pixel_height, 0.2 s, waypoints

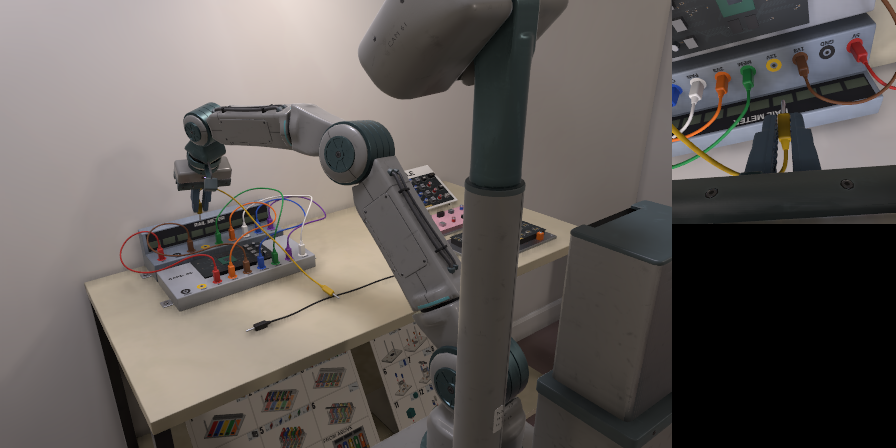R -322 418 1136, -27 88 38, -89 -9 -44, 11. Base. Camera 570, -2 39 92, 100 5 0

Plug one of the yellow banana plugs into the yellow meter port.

R202219115513491499489 B500500500
